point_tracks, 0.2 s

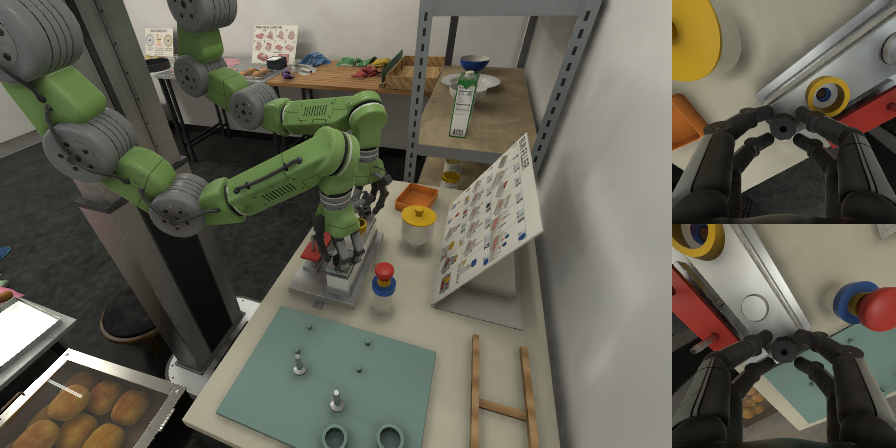R 7 75 730, 5 78 62, 60 47 -64, 23, tips 18 -20 147, 18 19 147, -18 20 147, -18 -20 147. L 76 -40 872, 5 78 62, -85 35 -38, 23, tips 18 20 147, 18 -19 147, -18 -19 147, -18 19 147. Camera 633, -5 -78 -62
0: (335.7, 213.3, 0.656)
1: (332.3, 251.9, 0.744)
2: (344.3, 262.4, 0.716)
3: (0.018, -0.020, 0.147)
4: (0.018, 0.019, 0.147)
5: (-0.018, 0.020, 0.147)
6: (-0.018, -0.020, 0.147)
10: (364.5, 167.1, 0.798)
11: (357.4, 210.4, 0.864)
12: (370.7, 205.0, 0.880)
13: (0.018, 0.020, 0.147)
14: (0.018, -0.019, 0.147)
15: (-0.018, -0.019, 0.147)
16: (-0.018, 0.019, 0.147)

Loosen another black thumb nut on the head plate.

0: (336.0, 213.3, 0.656)
1: (332.3, 251.9, 0.744)
2: (344.4, 262.4, 0.716)
5: (-0.018, 0.020, 0.146)
6: (-0.018, -0.021, 0.146)
10: (364.5, 167.2, 0.798)
11: (357.3, 210.6, 0.864)
12: (370.7, 205.1, 0.881)
13: (0.018, 0.019, 0.147)
14: (0.018, -0.020, 0.146)
16: (-0.018, 0.020, 0.146)
